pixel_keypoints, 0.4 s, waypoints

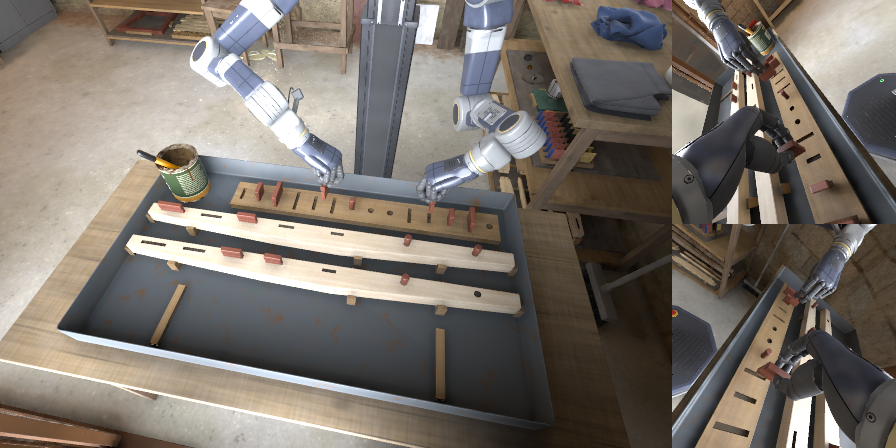R -23 -110 844, 1 60 80, 97 19 -16, 8, tips 15 34 124, 24 57 126, 6 56 125, -10 40 61, -21 39 55. L 238 -68 825, 1 59 81, 99 10 -8, 7, tips 15 -37 124, 24 -59 125, 6 -59 125, -9 -40 59, -21 -40 54. Base. Camera 744, -1 -59 -80

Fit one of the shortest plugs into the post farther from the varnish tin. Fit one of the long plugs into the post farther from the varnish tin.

R445392454448446461455451457t501512496i499494498m500493497r500501496l500501498 L582420457576474465569476459t501487496i499507498m500507497r499498497l500499499
